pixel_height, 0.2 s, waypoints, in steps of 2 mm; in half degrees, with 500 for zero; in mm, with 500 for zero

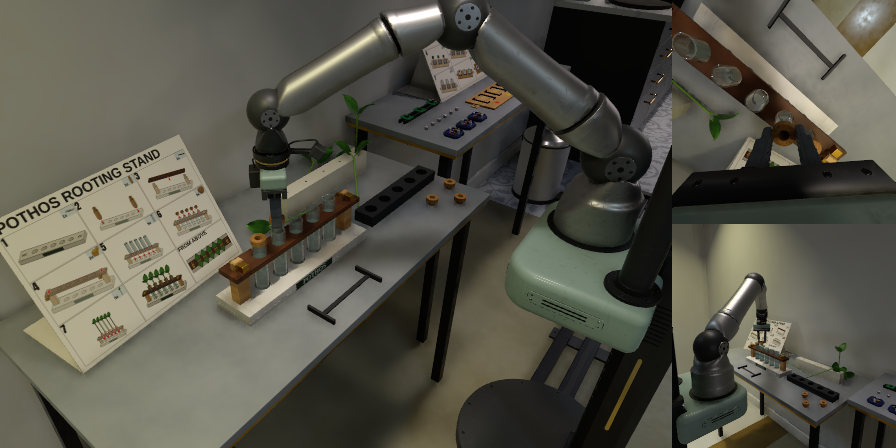R -118 574 864, 0 100 0, 12 0 -99, 30. Camera 1523, 0 57 82, 100 0 0

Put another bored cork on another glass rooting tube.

R275216474500500500490
